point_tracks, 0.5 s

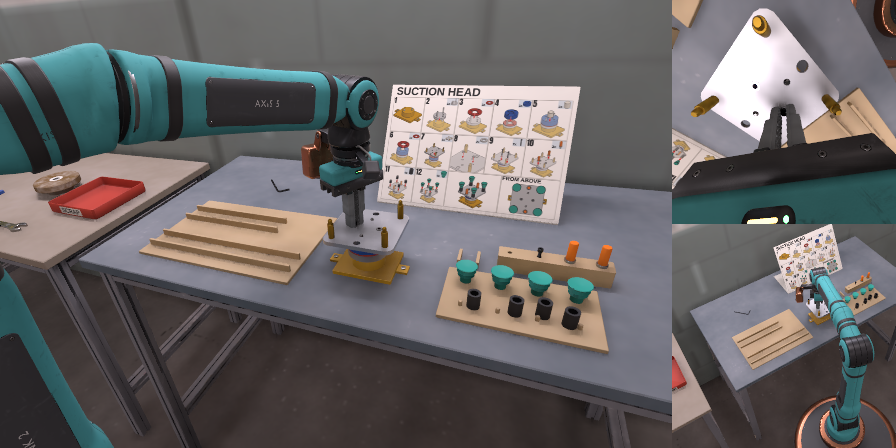R 36 -10 781, 7 86 50, -82 34 -46, 9. Camera 1315, -8 -86 -51
0: (350.1, 159.6, 0.721)
1: (359.4, 215.4, 0.788)
2: (347.5, 220.3, 0.774)

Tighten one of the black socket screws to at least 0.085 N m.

0: (350.0, 159.3, 0.720)
1: (357.7, 218.8, 0.775)
2: (349.2, 216.2, 0.786)
